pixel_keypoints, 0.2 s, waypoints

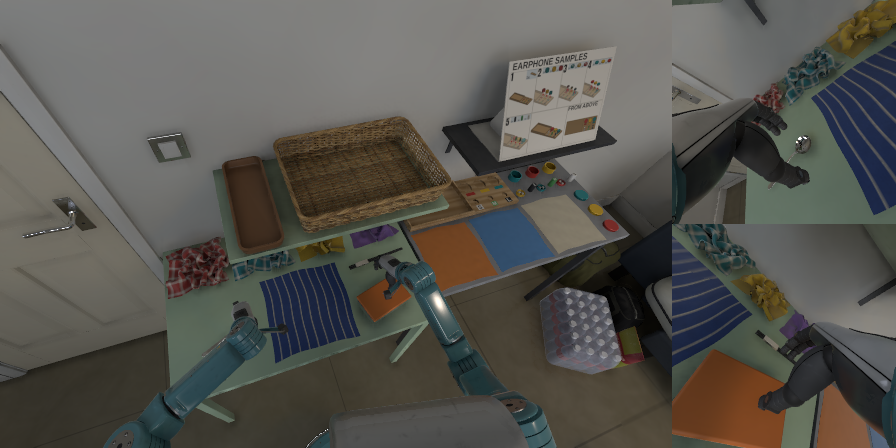R 158 178 1102, -5 58 81, -36 -77 52, 74, tips 15 2 124, 21 91 125, 4 90 125. L -250 290 961, -6 58 81, 50 72 -48, 72, tips 15 -3 125, 21 -90 126, 4 -90 125. Base. Camera 1095, 6 -58 -81

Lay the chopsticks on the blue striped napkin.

R549544521548586523538555517t500505500i500494500m500495500 L400628518413668520402633513t500496500i500504500m500505500
